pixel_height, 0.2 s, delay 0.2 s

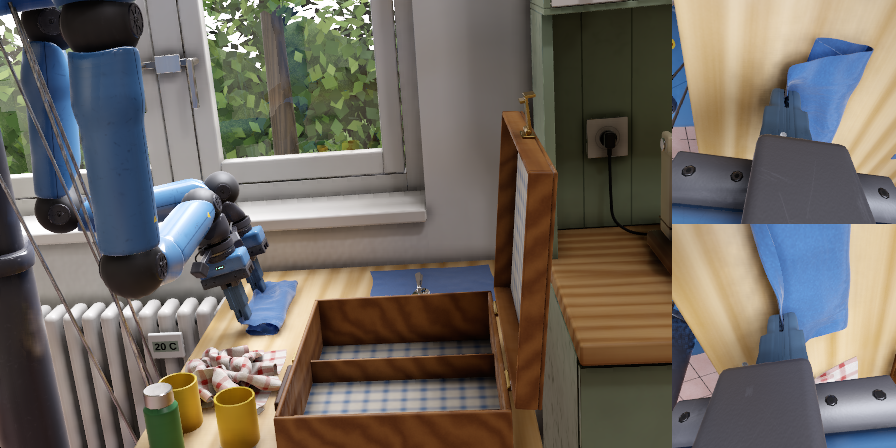R -241 623 1556, 24 97 -3, 96 -24 -10, 2. L -226 633 1723, 23 97 -3, 97 -23 -10, 2. Base. Camera 659, -3 28 96, 100 10 0

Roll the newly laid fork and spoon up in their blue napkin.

R238314032501500507502 L252286025502500507501 B500500500
